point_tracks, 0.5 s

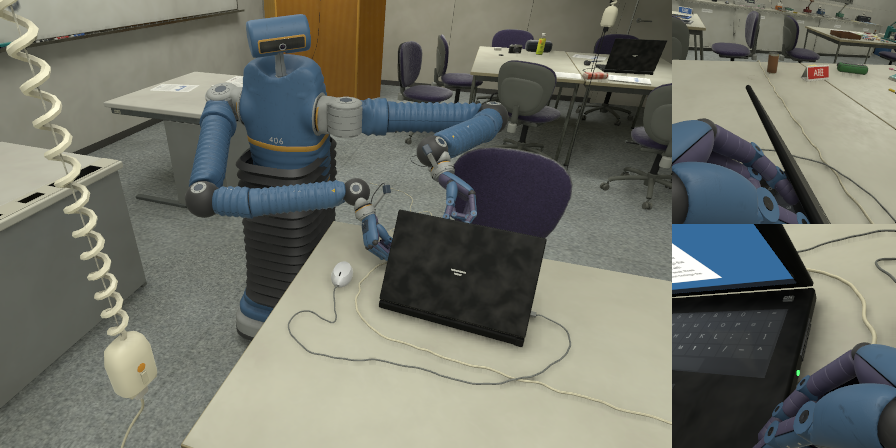R 197 90 1327, 79 59 17, -39 70 -59, 0, tips 16 32 144, 18 48 141, 1 34 81, -9 31 71. L 290 2 1124, -31 90 -30, -92 -21 32, 18, tips 15 -17 144, 15 -66 141, 6 -35 82, -9 -31 70. Camera 1525, 1 -86 -51
0: (369.5, 229.4, 1.307)
1: (401.5, 250.3, 1.333)
2: (399.4, 255.3, 1.322)
3: (0.016, 0.032, 0.144)
4: (0.018, 0.048, 0.141)
5: (0.001, 0.034, 0.081)
6: (-0.009, 0.031, 0.071)
10: (459.8, 182.8, 1.160)
11: (441.5, 222.2, 1.130)
12: (456.6, 225.4, 1.118)
13: (0.015, -0.017, 0.144)
14: (0.015, -0.066, 0.141)
15: (0.006, -0.035, 0.082)
16: (-0.009, -0.031, 0.070)

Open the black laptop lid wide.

0: (370.0, 231.2, 1.309)
1: (401.9, 251.7, 1.337)
2: (399.7, 257.3, 1.324)
3: (0.015, 0.032, 0.144)
4: (0.012, 0.066, 0.146)
5: (-0.001, 0.034, 0.081)
10: (457.0, 182.2, 1.072)
11: (437.2, 225.7, 1.045)
12: (454.0, 229.2, 1.033)
13: (0.019, -0.012, 0.142)
14: (0.015, -0.067, 0.142)
16: (-0.009, -0.032, 0.070)
